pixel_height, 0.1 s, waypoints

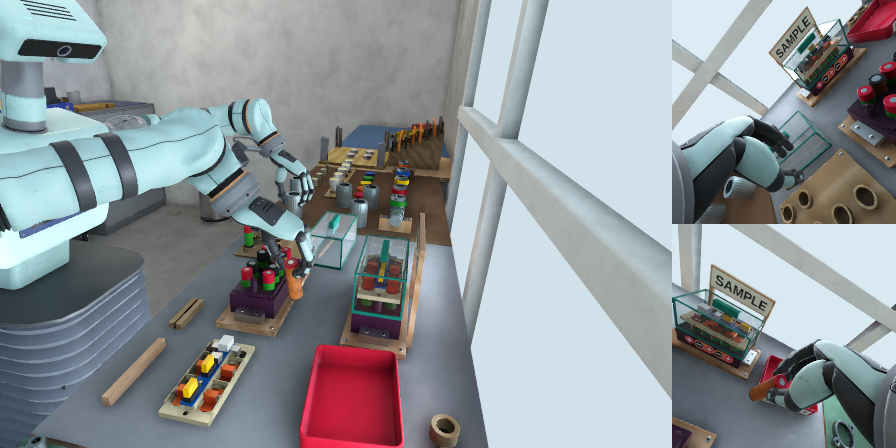R -51 264 480, 11 96 24, 93 -2 -37, 13, tips 13 26 104, 20 52 105, 5 51 105. L -84 291 833, 0 100 0, -98 0 19, 26, tips 12 -20 105, 20 -58 106, 5 -59 105. Base. Camera 426, 2 38 92, 100 -5 0

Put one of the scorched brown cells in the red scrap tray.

R339303141518513493487t501514496i498491497m500494497 L292200134500500500501t500501500i501499500m499499500 B500500500
